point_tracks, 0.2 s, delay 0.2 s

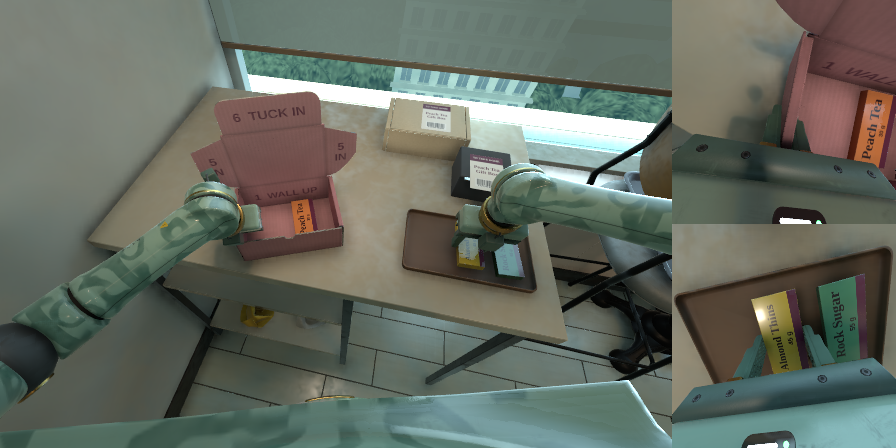R 288 42 641, 3 42 91, 98 15 -10, 51. L -208 8 668, -7 13 99, 98 -15 9, 9. Base. Camera 581, 0 -57 -82
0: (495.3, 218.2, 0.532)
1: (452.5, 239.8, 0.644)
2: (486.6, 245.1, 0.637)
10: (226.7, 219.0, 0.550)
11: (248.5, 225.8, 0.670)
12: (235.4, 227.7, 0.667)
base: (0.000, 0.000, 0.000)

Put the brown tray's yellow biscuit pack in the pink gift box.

0: (507.2, 183.5, 0.461)
1: (457.4, 215.0, 0.573)
2: (494.9, 219.5, 0.567)
10: (226.2, 219.1, 0.549)
11: (247.5, 225.9, 0.669)
12: (236.1, 227.6, 0.666)
